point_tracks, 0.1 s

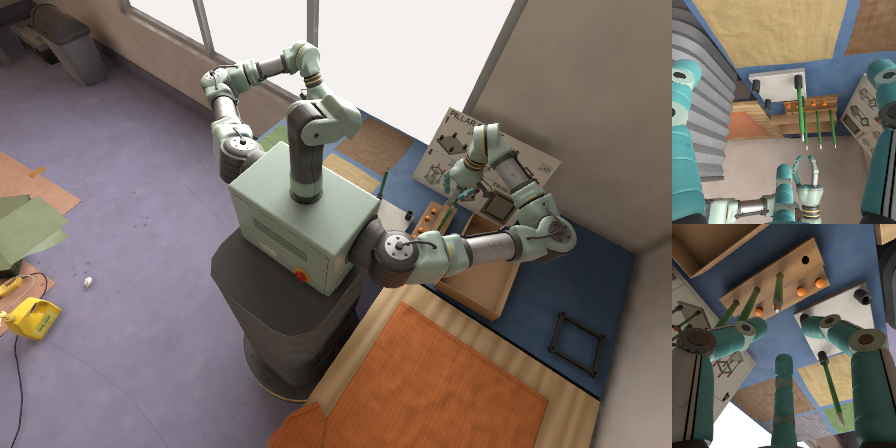R 368 -88 1078, -8 53 85, -100 -8 -4, 36, tips 0 -26 147, 23 13 147, -23 13 146. L -20 -333 1192, 32 79 52, 31 -61 73, 142, tips 0 82 147, 71 -41 147, -71 -41 147. Base. Camera 1875, 7 -53 -85
0: (468.0, 169.9, 0.976)
1: (461.3, 195.8, 1.079)
2: (443.7, 194.3, 1.076)
3: (0.000, -0.026, 0.147)
4: (0.023, 0.013, 0.147)
5: (-0.023, 0.013, 0.146)
10: (317.1, 92.7, 1.129)
11: (336.3, 117.7, 1.251)
12: (321.4, 136.9, 1.133)
13: (0.000, 0.082, 0.147)
14: (0.071, -0.041, 0.147)
15: (-0.071, -0.041, 0.147)
base: (0.000, 0.000, 0.000)

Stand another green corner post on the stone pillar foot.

0: (473.0, 172.5, 0.972)
1: (465.8, 198.3, 1.075)
2: (448.2, 196.9, 1.073)
5: (-0.022, 0.013, 0.146)
10: (317.2, 92.7, 1.129)
11: (336.4, 117.8, 1.251)
12: (321.5, 136.8, 1.133)
